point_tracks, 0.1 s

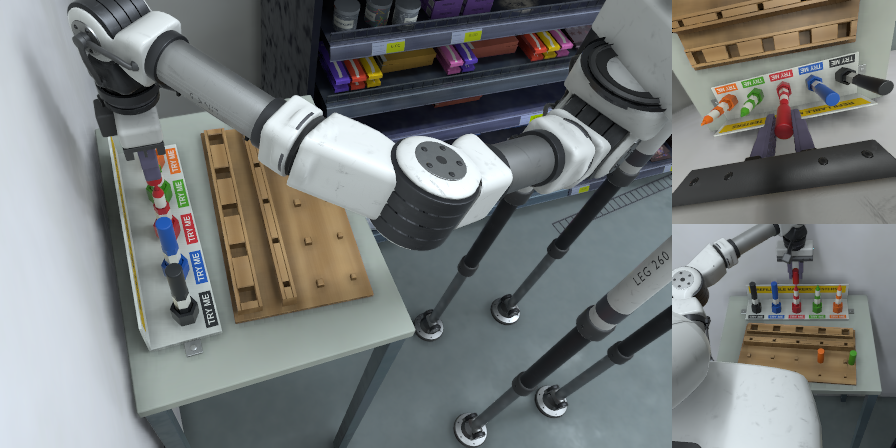R -254 -83 745, -10 56 82, 33 80 -50, 21. Base. Camera 776, 11 -56 -82
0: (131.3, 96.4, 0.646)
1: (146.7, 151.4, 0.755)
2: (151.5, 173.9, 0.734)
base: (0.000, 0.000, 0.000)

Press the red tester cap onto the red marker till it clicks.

0: (131.5, 96.9, 0.647)
1: (147.3, 154.5, 0.753)
2: (150.9, 171.5, 0.738)
